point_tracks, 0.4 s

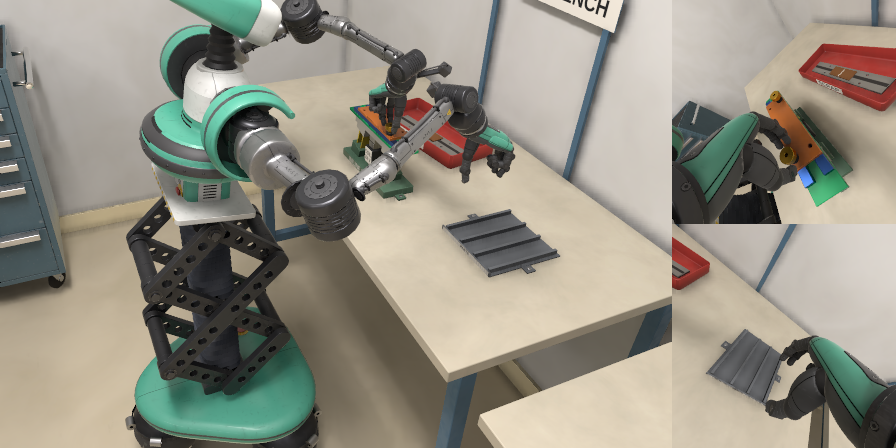R 310 -108 1323, -2 81 58, 91 -22 34, 65, tips 15 6 125, 24 86 126, 6 87 125, -10 40 66, -21 39 59. L 138 -250 1565, -2 81 59, 30 56 -77, 33, tips 14 -23 124, 24 -71 125, 6 -71 125, -10 -41 66, -22 -39 59. Base. Camera 1750, 2 -81 -58
0: (490.5, 120.8, 1.253)
1: (464.5, 176.1, 1.308)
2: (498.0, 168.3, 1.337)
3: (0.015, 0.006, 0.125)
4: (0.024, 0.086, 0.126)
5: (0.006, 0.087, 0.125)
6: (-0.010, 0.040, 0.066)
7: (-0.021, 0.039, 0.059)
10: (393.4, 78.0, 1.495)
11: (393.8, 127.9, 1.545)
12: (386.0, 118.6, 1.585)
13: (0.014, -0.023, 0.124)
14: (0.024, -0.071, 0.125)
15: (0.006, -0.071, 0.125)
16: (-0.010, -0.041, 0.066)
17: (-0.022, -0.039, 0.059)
base: (0.000, 0.000, 0.000)

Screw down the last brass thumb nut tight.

0: (490.4, 120.7, 1.253)
1: (464.3, 176.1, 1.308)
2: (498.0, 168.1, 1.337)
3: (0.016, 0.006, 0.125)
7: (-0.021, 0.039, 0.058)
10: (393.2, 78.6, 1.496)
11: (392.6, 127.7, 1.549)
12: (386.4, 119.8, 1.583)
13: (0.015, -0.027, 0.124)
14: (0.024, -0.064, 0.125)
15: (0.006, -0.065, 0.125)
17: (-0.021, -0.039, 0.059)
